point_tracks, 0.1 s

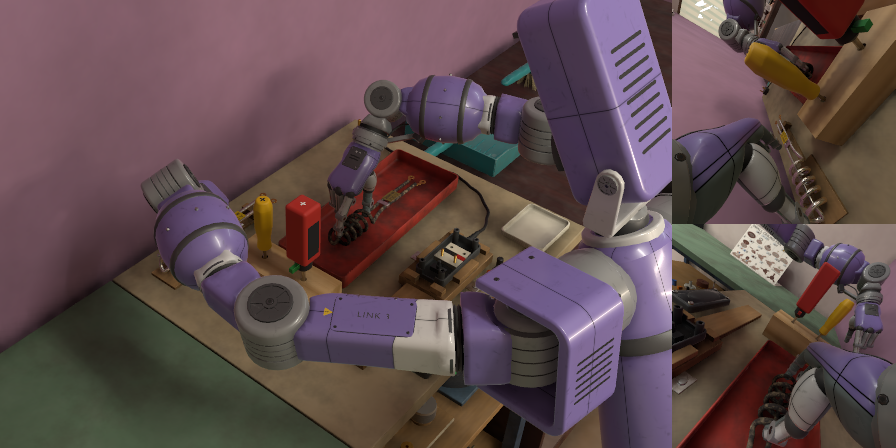R 30 -6 1617, -4 82 57, -59 44 -68, 47, tips 16 5 125, 15 89 125, 7 44 63, -10 43 56. L -238 14 1504, -38 52 76, -62 47 -63, 66, tips 15 9 124, 15 -102 125, 6 -44 75, -10 -40 66. Base. Camera 1926, 2 -77 -64
0: (355.3, 162.9, 1.548)
1: (362.0, 211.6, 1.640)
2: (340.9, 227.8, 1.595)
3: (0.016, 0.005, 0.125)
4: (0.015, 0.089, 0.125)
5: (0.007, 0.044, 0.063)
6: (-0.010, 0.043, 0.056)
10: (214.1, 192.1, 1.413)
11: (175.4, 243.6, 1.477)
12: (212.2, 219.3, 1.532)
13: (0.015, 0.009, 0.124)
14: (0.015, -0.102, 0.125)
15: (0.006, -0.044, 0.075)
16: (-0.010, -0.040, 0.066)
base: (0.000, 0.000, 0.000)

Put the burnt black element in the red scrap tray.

0: (355.0, 163.2, 1.548)
1: (359.6, 213.4, 1.634)
2: (342.9, 226.3, 1.599)
3: (0.016, 0.006, 0.125)
4: (0.015, 0.088, 0.125)
5: (0.007, 0.045, 0.063)
10: (210.8, 197.6, 1.428)
11: (172.7, 248.4, 1.492)
12: (209.2, 224.2, 1.547)
13: (0.015, 0.008, 0.124)
16: (-0.010, -0.040, 0.067)
